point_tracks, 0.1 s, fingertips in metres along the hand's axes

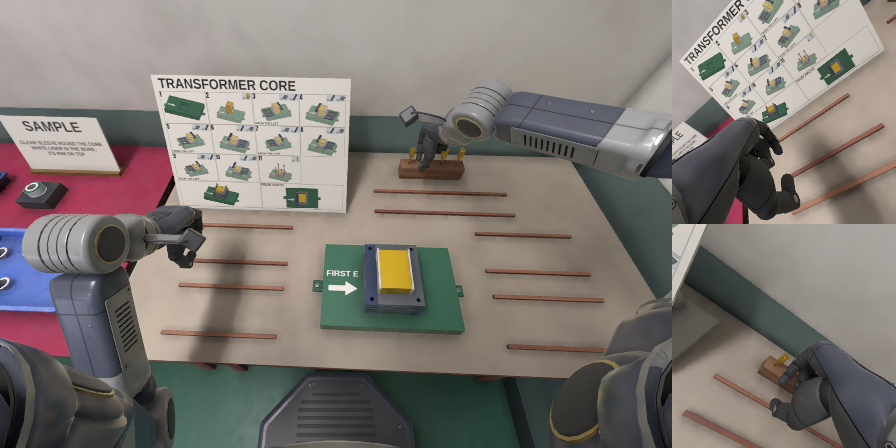R 200 -148 670, -7 58 81, 4 -81 58, 11, tips 15 29 124, 16 65 125, 6 44 74, -10 40 65, -21 39 59. L -270 45 550, -1 57 82, 0 82 -57, 16, tips 17 -25 106, 17 -69 107, 6 -43 74, -10 -40 66, -21 -39 60. Base. Head 0 55. Camera 591, 0 -57 -82
0: (438.3, 115.1, 0.572)
1: (420.8, 164.7, 0.661)
2: (419.1, 155.8, 0.679)
3 thumb: (0.015, 0.029, 0.124)
4 index: (0.016, 0.065, 0.125)
5 middle: (0.006, 0.044, 0.074)
6 ring: (-0.010, 0.040, 0.065)
7 little: (-0.021, 0.039, 0.059)
10: (165.5, 208.8, 0.451)
11: (193.0, 254.7, 0.540)
12: (198.1, 238.6, 0.561)
13 thumb: (0.017, -0.025, 0.106)
14 index: (0.017, -0.069, 0.107)
15 middle: (0.006, -0.043, 0.074)
16 ring: (-0.010, -0.040, 0.066)
17 little: (-0.021, -0.039, 0.060)
base: (0.000, 0.000, 0.000)
head: (-0.001, 0.961)

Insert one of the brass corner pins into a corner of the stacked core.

0: (434.5, 104.5, 0.592)
1: (419.2, 154.9, 0.679)
2: (417.3, 145.1, 0.700)
3 thumb: (0.015, 0.025, 0.125)
4 index: (0.015, 0.068, 0.126)
5 middle: (0.007, 0.044, 0.074)
10: (165.6, 208.9, 0.451)
11: (193.0, 254.8, 0.540)
12: (198.1, 238.5, 0.561)
